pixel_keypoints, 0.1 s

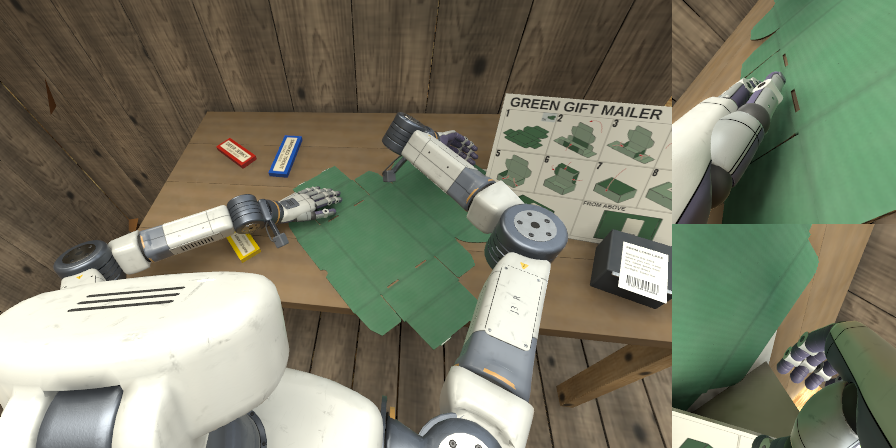R 321 -130 851, 87 49 9, 18 -47 86, 57, tips 15 11 124, 21 83 126, 4 83 125, -12 83 121, -28 85 109. L -61 1 963, 29 44 85, -73 68 -10, 28, tips 55 -104 74, 27 -142 98, 5 -153 103, -18 -143 100, -40 -123 85. Base. Camera 1533, -10 -60 -80

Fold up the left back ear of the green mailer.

R589381499634428495629410503t500500501m500500500r500500500l500499500 L458457477469499480480484479i500500501m500501501r500499499l500500500 B500500500
